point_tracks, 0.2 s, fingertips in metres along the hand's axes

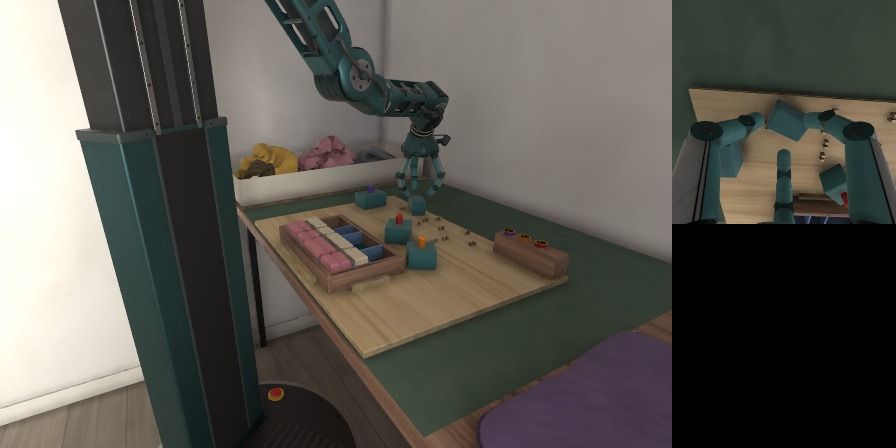R 217 -94 1014, 2 93 37, 1 37 -93, 54, tips 0 -35 152, 30 18 152, -31 18 152. Base. Camera 374, -2 -93 -37
0: (419.1, 142.7, 0.969)
1: (413.4, 183.9, 1.048)
2: (419.1, 191.9, 0.980)
3 thumb: (0.000, -0.035, 0.152)
4 index: (0.030, 0.018, 0.152)
5 middle: (-0.031, 0.018, 0.152)
base: (0.000, 0.000, 0.000)

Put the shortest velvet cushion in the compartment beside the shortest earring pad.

0: (419.2, 144.2, 0.970)
1: (413.6, 185.5, 1.047)
2: (419.2, 193.1, 0.982)
3 thumb: (0.000, -0.032, 0.152)
4 index: (0.027, 0.016, 0.151)
5 middle: (-0.027, 0.016, 0.152)
